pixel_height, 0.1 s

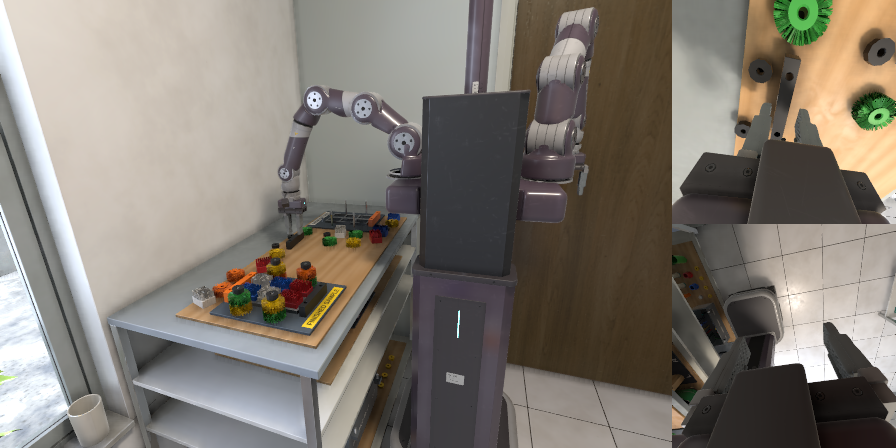R 737 303 1155, 0 100 0, 93 0 -38, 94. L -179 432 1260, 0 100 0, 95 0 -30, 32. Base. Camera 494, -2 31 95, 100 5 0

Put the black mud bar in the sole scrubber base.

R560189191 L294234043 B500500500
